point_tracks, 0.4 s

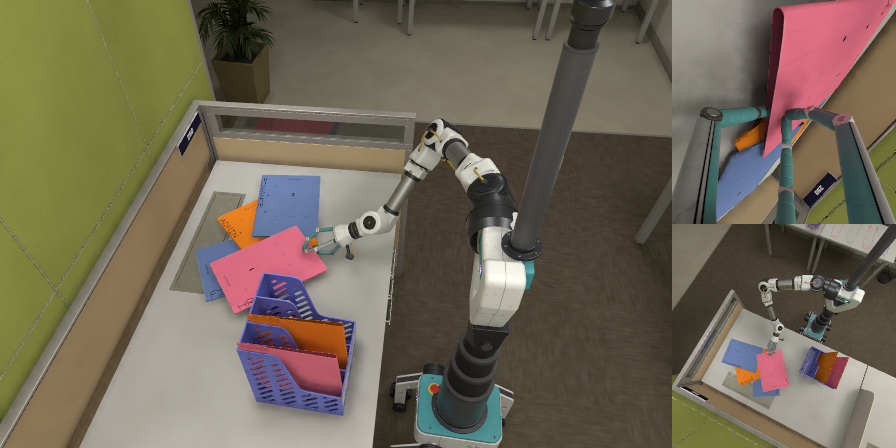R -109 94 1841, -82 33 47, -57 -58 -58, 7, tips 0 -15 198, 3 6 198, -3 6 200. Base. Camera 1452, -4 -67 -74
0: (332.0, 238.2, 1.785)
1: (307.3, 250.8, 1.849)
2: (302.9, 246.8, 1.833)
3: (0.000, -0.015, 0.198)
4: (0.003, 0.006, 0.198)
5: (-0.003, 0.006, 0.200)
base: (0.000, 0.000, 0.000)

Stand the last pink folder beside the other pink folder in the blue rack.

0: (332.7, 235.7, 1.776)
1: (309.9, 250.6, 1.848)
2: (300.1, 241.0, 1.812)
3: (0.000, 0.012, 0.187)
4: (-0.029, -0.017, 0.179)
5: (0.031, -0.018, 0.178)
